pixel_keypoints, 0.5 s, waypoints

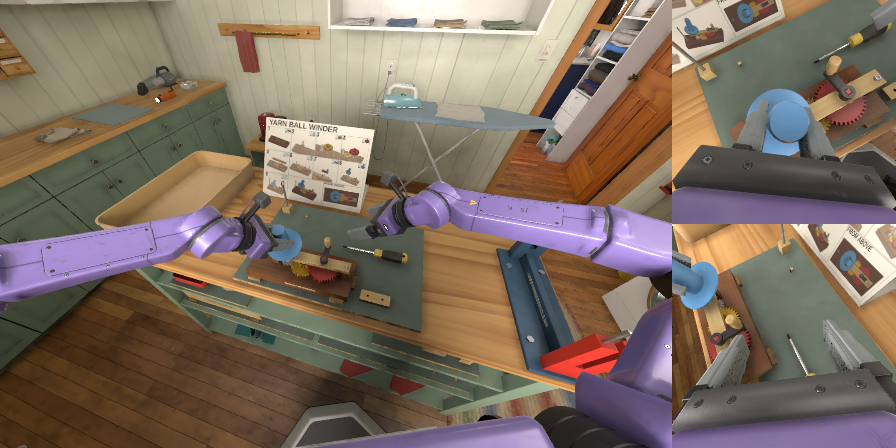R 74 -3 611, -60 16 78, 57 -59 57, 94. L -138 36 582, 44 10 89, 61 70 -38, 39. Base. Head -6 46. Camera 595, 0 -70 -72

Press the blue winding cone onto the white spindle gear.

R561483506515515505536479505 L411514508451528509442509503 B500500500
